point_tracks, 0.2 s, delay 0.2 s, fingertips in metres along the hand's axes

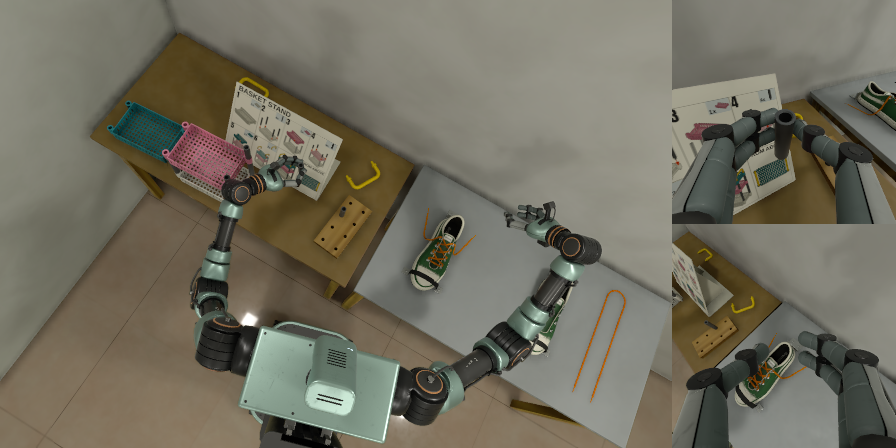R 524 -30 1279, -33 -39 86, 94 -22 26, 30, tips 0 -24 145, 12 23 147, -12 23 147. L -116 -184 1422, 76 -38 53, 54 82 -19, 12, tips 0 15 144, 12 -12 146, -12 -15 146. Base. Camera 1607, 9 -28 -96
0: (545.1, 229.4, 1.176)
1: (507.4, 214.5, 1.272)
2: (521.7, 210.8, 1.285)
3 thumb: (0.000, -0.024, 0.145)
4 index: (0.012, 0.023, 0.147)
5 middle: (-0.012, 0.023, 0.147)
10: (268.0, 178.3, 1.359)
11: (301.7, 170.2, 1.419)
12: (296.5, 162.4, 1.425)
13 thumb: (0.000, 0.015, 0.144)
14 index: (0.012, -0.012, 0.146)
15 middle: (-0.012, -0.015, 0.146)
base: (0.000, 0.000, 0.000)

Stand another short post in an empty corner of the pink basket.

0: (545.0, 229.3, 1.176)
1: (507.3, 214.4, 1.272)
2: (521.6, 210.7, 1.285)
3 thumb: (0.000, -0.024, 0.146)
10: (246.6, 163.1, 1.333)
11: (277.1, 148.4, 1.399)
12: (272.8, 144.2, 1.401)
13 thumb: (0.000, -0.013, 0.128)
14 index: (0.012, 0.010, 0.135)
15 middle: (-0.012, 0.009, 0.135)
